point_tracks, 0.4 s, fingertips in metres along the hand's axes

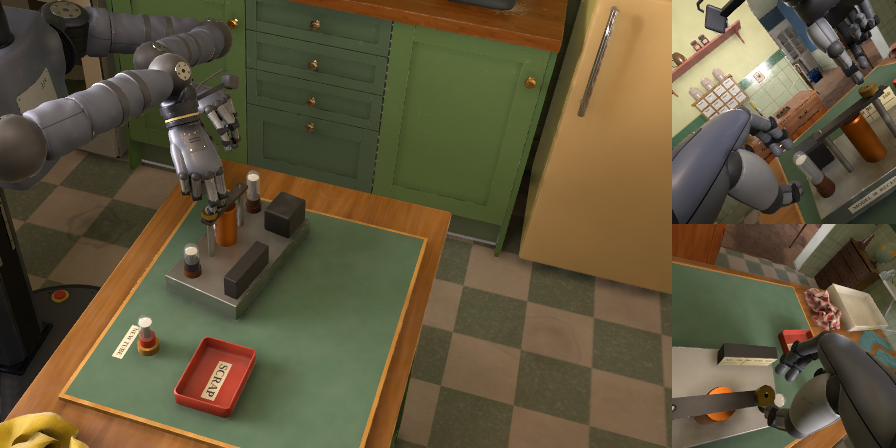R -226 -46 1352, -6 75 66, 50 60 -63, 36, tips 15 21 124, 23 72 125, 6 72 125, -10 40 66, -21 39 60. L -224 -154 1495, 39 86 33, -71 5 70, 37, tips 15 -21 125, 24 -73 126, 6 -73 125, -10 -40 66, -21 -39 60. Camera 1073, 7 -75 -66
0: (204.1, 141.6, 1.272)
1: (201.3, 187.9, 1.369)
2: (213.8, 206.1, 1.335)
3 thumb: (0.015, 0.021, 0.124)
4 index: (0.023, 0.072, 0.125)
5 middle: (0.006, 0.072, 0.125)
6 ring: (-0.010, 0.040, 0.066)
7 little: (-0.021, 0.039, 0.060)
10: (193.3, 88.2, 1.455)
11: (211.9, 146.2, 1.515)
12: (229.6, 142.8, 1.475)
13 thumb: (0.015, -0.021, 0.125)
14 index: (0.024, -0.073, 0.126)
15 middle: (0.006, -0.073, 0.125)
16 ring: (-0.010, -0.040, 0.066)
17 little: (-0.021, -0.039, 0.060)

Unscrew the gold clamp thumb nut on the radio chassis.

0: (204.6, 156.8, 1.295)
1: (202.9, 202.9, 1.389)
2: (213.0, 217.9, 1.361)
3 thumb: (0.015, 0.026, 0.124)
4 index: (0.023, 0.066, 0.125)
5 middle: (0.006, 0.066, 0.125)
10: (193.2, 88.1, 1.455)
11: (211.8, 146.1, 1.515)
12: (229.7, 142.6, 1.475)
14 index: (0.024, -0.074, 0.126)
17 little: (-0.021, -0.040, 0.059)
